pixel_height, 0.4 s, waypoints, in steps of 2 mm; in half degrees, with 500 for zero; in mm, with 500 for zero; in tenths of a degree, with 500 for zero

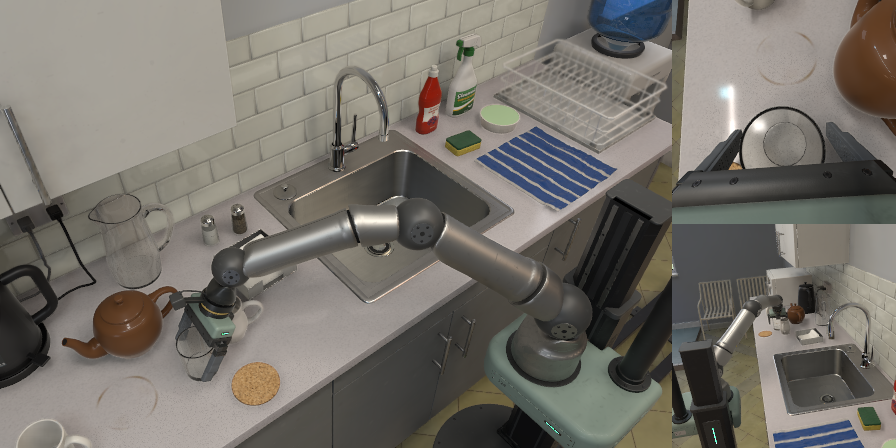R -285 1021 698, -41 86 -29, -59 0 81, 110. Base. Camera 1983, 0 68 73, 100 -1 0

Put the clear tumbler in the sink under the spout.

R193354481500500500428 B500500500
